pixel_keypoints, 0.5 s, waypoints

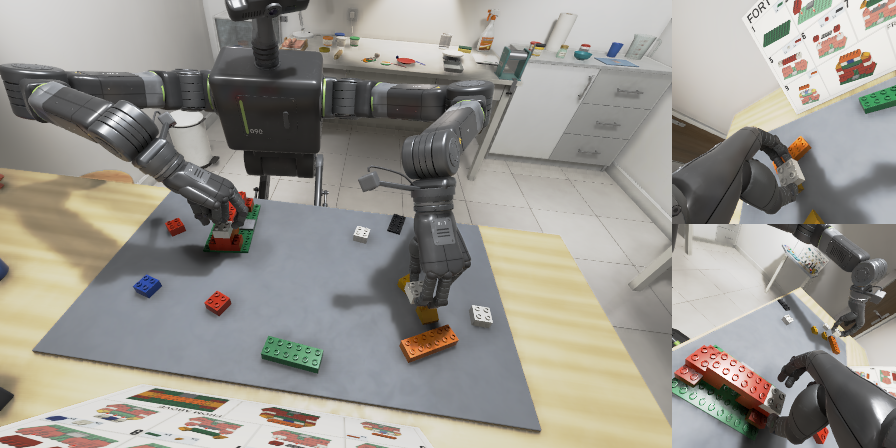R -233 -8 634, -5 74 68, 100 3 5, 45, tips 15 16 124, 24 76 125, 7 76 125, -10 41 60, -22 40 54. L 142 110 533, -5 74 67, -20 -67 72, 27, tips 14 -25 124, 24 -67 125, 6 -67 125, -10 -43 56, -22 -42 51. Base. Camera 525, 5 -74 -68

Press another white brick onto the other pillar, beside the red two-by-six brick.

R364441394365515417394524399t500501500i499500501m500501500r500499506l501499506 L528453582523522560519540583t501489498i499505499m500507498r499500500l501501501 B500500500
